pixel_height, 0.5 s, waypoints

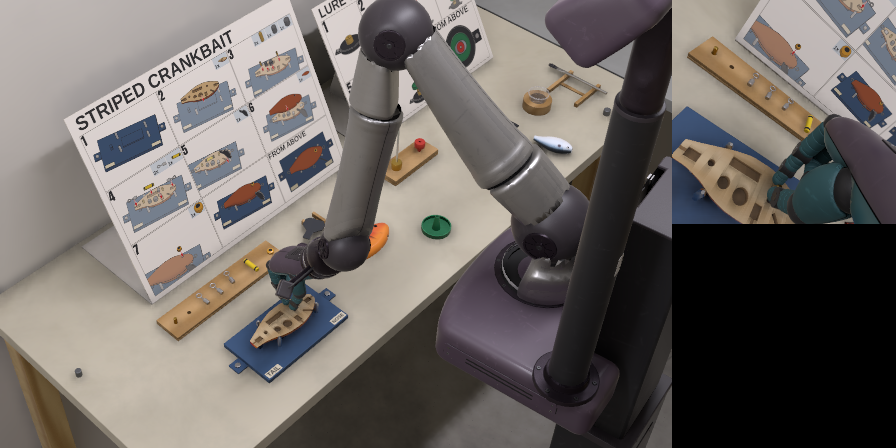R -69 1361 1150, 1 100 0, -72 1 69, 0, tips 15 38 125, 16 54 126, 7 44 67, -10 41 60, -21 40 54. Base. Camera 1408, 0 71 70, 100 -1 0

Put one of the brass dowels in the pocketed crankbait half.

R288300046500500500507t500492499i499507499m500500502r500500502l500500502
